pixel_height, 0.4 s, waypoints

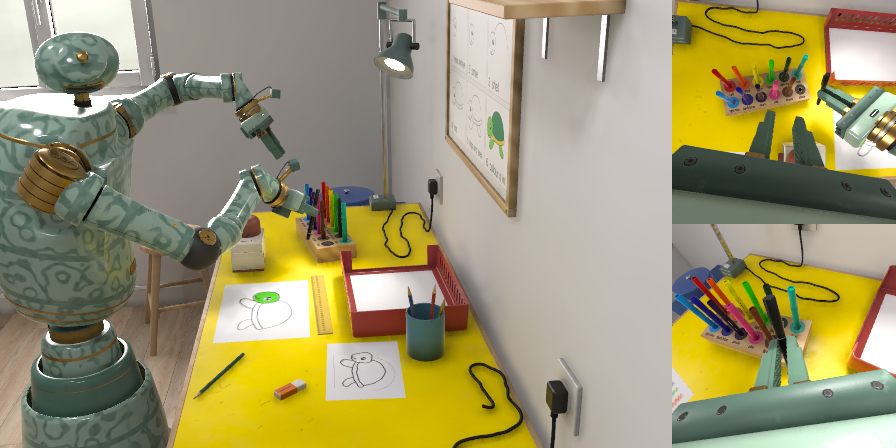R -93 618 1785, 59 57 57, 69 0 -72, 9. L -175 486 1893, 53 85 -7, -14 1 -99, 23. Base. Camera 769, -2 35 94, 100 4 0

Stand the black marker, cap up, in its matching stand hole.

R318212137517501482491 L278151284500500500500
